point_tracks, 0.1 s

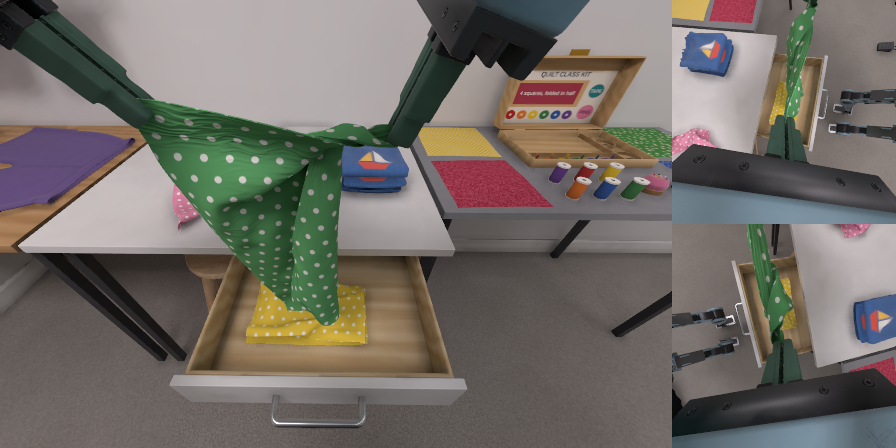R 58 -83 222, -28 57 78, 0 -81 59, 2. L -166 -97 212, 50 49 71, -1 83 -56, 2. Base. Head 0 42. Camera 1201, 0 -74 -67
0: (517.4, -78.4, 0.129)
1: (404.4, 134.6, 0.215)
2: (400.5, 119.4, 0.228)
10: (-124.3, -95.5, 0.126)
11: (127.6, 112.7, 0.206)
12: (139.6, 97.6, 0.218)
base: (0.000, 0.000, 0.000)
head: (0.000, 0.733)

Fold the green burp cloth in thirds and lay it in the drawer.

0: (518.3, -79.5, 0.128)
1: (404.9, 133.9, 0.215)
2: (401.1, 119.3, 0.228)
10: (-125.2, -96.3, 0.126)
11: (127.5, 111.8, 0.206)
12: (138.5, 98.1, 0.217)
